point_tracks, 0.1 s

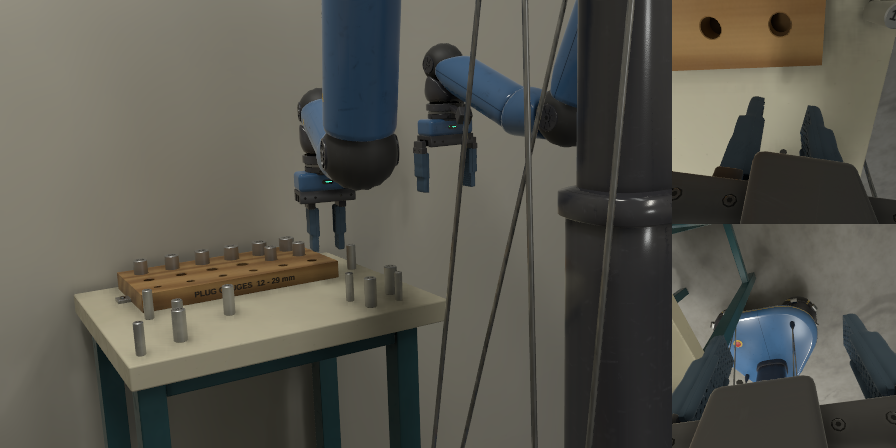R 211 -79 1492, 5 98 19, 90 -13 42, 94. L -15 31 1334, 4 98 19, 97 -9 24, 33. Base. Camera 358, -5 -98 -19
0: (443.8, 118.7, 1.469)
1: (420.0, 185.1, 1.468)
2: (469.9, 178.8, 1.516)
10: (322.8, 171.5, 1.310)
11: (341.1, 239.8, 1.340)
12: (311.0, 242.8, 1.327)
base: (0.000, 0.000, 0.000)

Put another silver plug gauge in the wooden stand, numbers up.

0: (443.7, 118.7, 1.469)
1: (419.8, 185.1, 1.468)
2: (469.8, 178.8, 1.516)
10: (347.2, 172.9, 1.282)
11: (365.7, 242.7, 1.311)
12: (335.1, 245.9, 1.298)
